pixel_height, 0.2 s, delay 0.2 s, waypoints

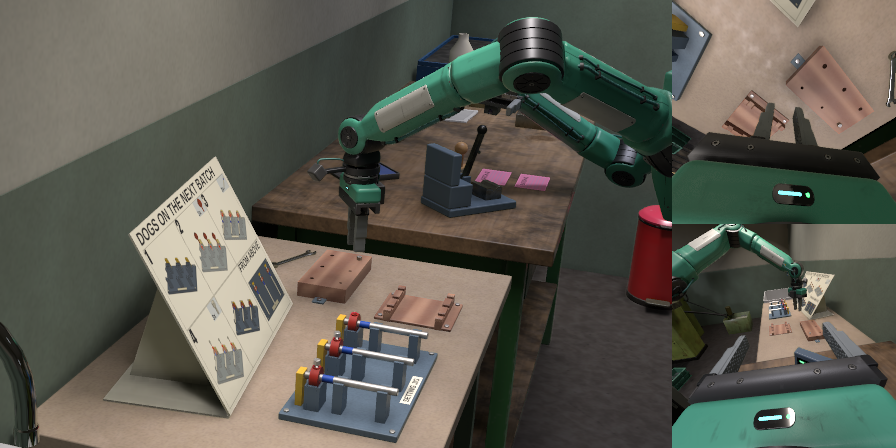R 363 516 2363, -39 7 -92, -92 -7 39, 110. L 77 685 1881, 0 100 0, -28 0 96, 28. Base. Camera 812, 2 33 94, 100 -6 0

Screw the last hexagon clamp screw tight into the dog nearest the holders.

R483104296500500500500 L359227119501467500500 B500500500
